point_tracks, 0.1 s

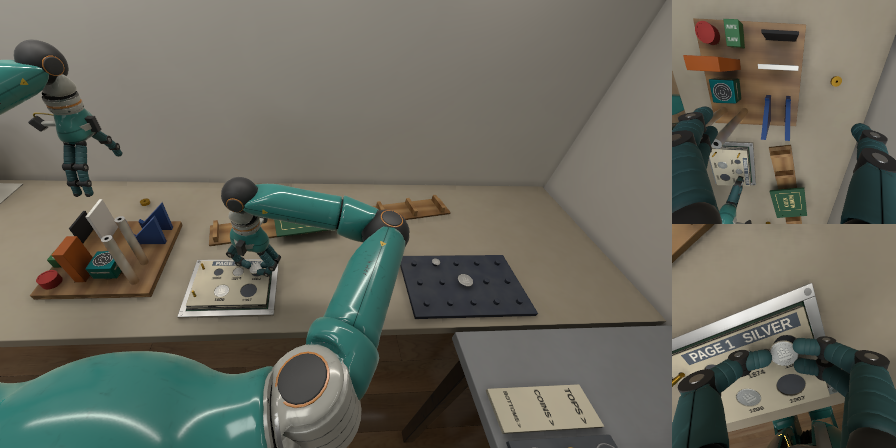R -202 114 765, -5 73 68, 97 20 -15, 20, tips 0 -21 130, 12 17 131, -12 17 131. L -554 -126 717, -6 73 68, -6 -68 73, 126, tips 0 83 140, 12 -82 142, -12 -82 142. Base. Camera 651, 6 -73 -68
0: (247.8, 234.5, 0.683)
1: (247.4, 266.3, 0.768)
2: (262.3, 269.8, 0.762)
3: (0.000, -0.021, 0.130)
4: (0.012, 0.017, 0.131)
5: (-0.012, 0.017, 0.131)
10: (74.0, 121.0, 0.635)
11: (115.2, 153.7, 0.770)
12: (84.0, 188.2, 0.664)
13: (0.000, 0.083, 0.140)
14: (0.012, -0.082, 0.142)
15: (-0.012, -0.082, 0.142)
base: (0.000, 0.000, 0.000)

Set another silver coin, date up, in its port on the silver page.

0: (248.3, 235.4, 0.685)
1: (250.5, 267.7, 0.769)
2: (260.1, 269.9, 0.765)
3: (0.000, -0.017, 0.128)
4: (0.012, 0.014, 0.130)
5: (-0.012, 0.015, 0.130)
15: (-0.012, -0.081, 0.142)
